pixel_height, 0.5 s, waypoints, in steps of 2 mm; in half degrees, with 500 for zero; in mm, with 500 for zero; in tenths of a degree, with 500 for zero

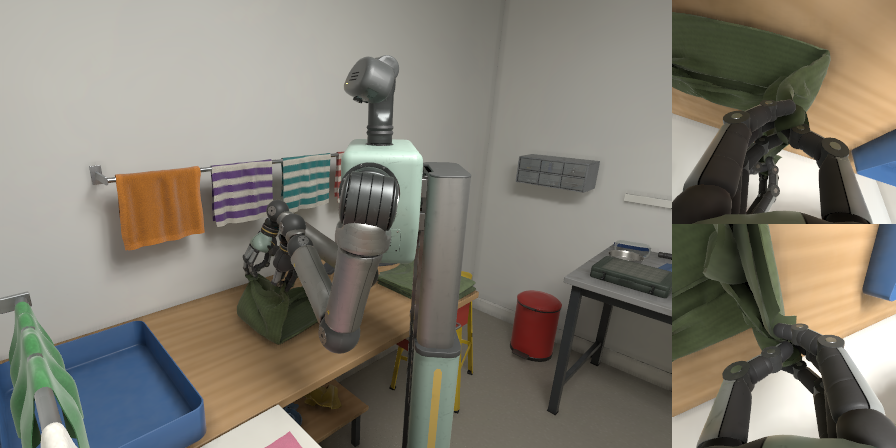R -288 585 1309, -40 91 -8, -76 -38 -53, 0, tips 0 1 140, 23 -2 142, 0 16 149, -23 -2 142. L -172 583 1198, -20 94 27, -53 13 -84, 0, tips 0 3 140, 23 3 141, 0 -14 146, -23 -5 144. Base. Camera 1550, 0 30 95, 100 -1 0

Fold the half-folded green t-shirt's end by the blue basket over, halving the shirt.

R250271483500499500500t500515490i500496498m500476490r500496498 L280285483500499500500t500483489i500500499m500518493r500508496 B499498497
